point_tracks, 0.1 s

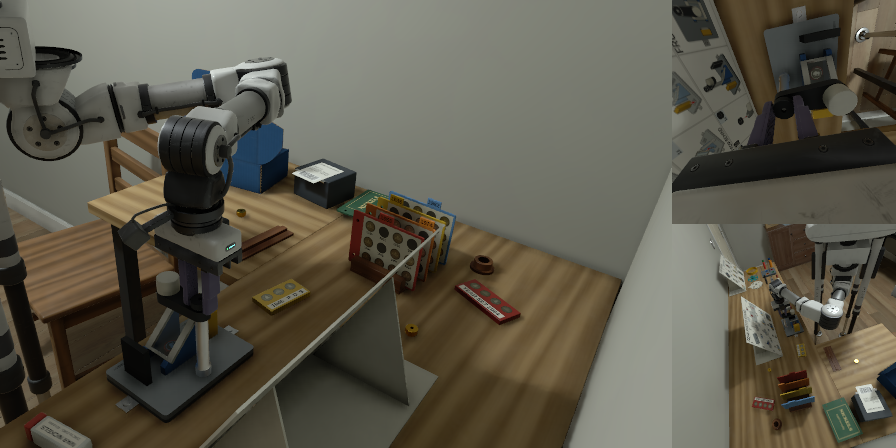R -187 104 733, -8 88 48, -85 -31 43, 25. Base. Camera 606, 9 -88 -48
0: (195.8, 222.1, 0.676)
1: (211.8, 304.6, 0.723)
2: (187.4, 292.4, 0.742)
base: (0.000, 0.000, 0.000)

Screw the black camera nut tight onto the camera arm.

0: (195.7, 222.2, 0.675)
1: (201.6, 302.8, 0.725)
2: (197.6, 294.4, 0.740)
